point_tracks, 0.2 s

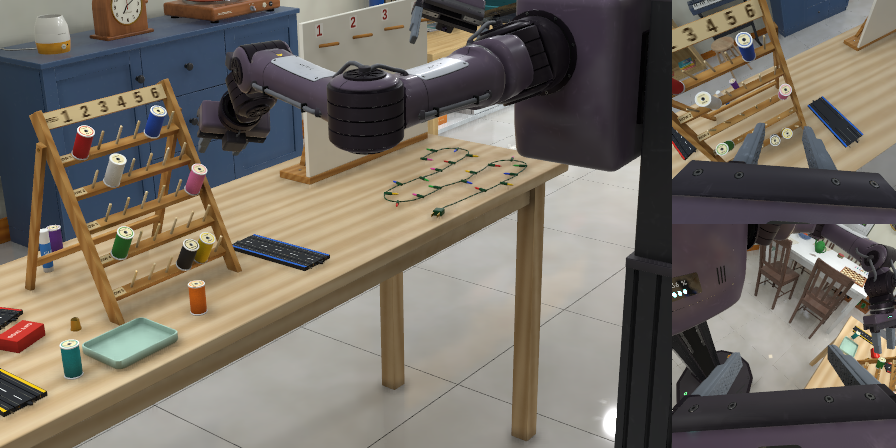R 196 -317 1833, -17 81 -56, -95 -28 -12, 110. L -198 -132 1757, -33 34 88, 94 6 33, 48. Camera 782, -4 -93 -36
0: (452.6, -1.6, 1.901)
1: (479.8, 55.6, 1.841)
2: (411.0, 33.6, 1.826)
10: (236.1, 114.4, 1.651)
11: (238.2, 146.9, 1.768)
12: (199.3, 143.5, 1.746)

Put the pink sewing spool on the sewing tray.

0: (452.7, -1.6, 1.901)
1: (479.8, 55.6, 1.841)
2: (411.1, 33.6, 1.826)
10: (229.1, 124.0, 1.697)
11: (230.9, 155.1, 1.814)
12: (193.0, 149.6, 1.792)
